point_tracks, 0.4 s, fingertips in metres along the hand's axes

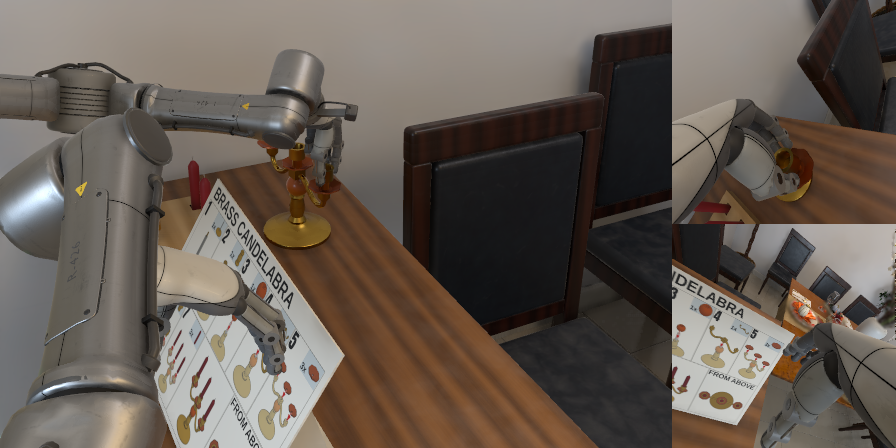R -128 132 758, -2 85 53, 97 -12 22, 104, tips 9 -10 133, 25 112 135, 7 113 135, -11 113 131. L -19 -92 1329, -1 85 52, -25 50 -83, 34, tips 14 -25 134, 26 -75 135, 6 -76 135, -11 -43 69. Base. Camera 806, 2 -85 -53
0: (196.4, 256.9, 0.694)
1: (142.5, 365.9, 0.745)
2: (267.5, 346.4, 0.772)
3 thumb: (0.009, -0.010, 0.133)
4 index: (0.025, 0.112, 0.135)
5 middle: (0.007, 0.113, 0.135)
6 ring: (-0.011, 0.113, 0.131)
10: (324.5, 106.2, 1.267)
11: (320.2, 177.4, 1.307)
12: (328.4, 163.6, 1.352)
13 thumb: (0.014, -0.025, 0.134)
14 index: (0.026, -0.075, 0.135)
15 middle: (0.006, -0.076, 0.135)
16 ring: (-0.011, -0.043, 0.069)
base: (0.000, 0.000, 0.000)

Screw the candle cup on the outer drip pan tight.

0: (196.8, 257.6, 0.694)
1: (142.8, 366.6, 0.744)
2: (267.9, 347.0, 0.771)
10: (325.4, 106.4, 1.264)
11: (326.4, 177.1, 1.307)
12: (322.0, 164.0, 1.348)
13 thumb: (0.014, -0.026, 0.134)
14 index: (0.026, -0.070, 0.135)
15 middle: (0.006, -0.070, 0.135)
16 ring: (-0.011, -0.043, 0.070)
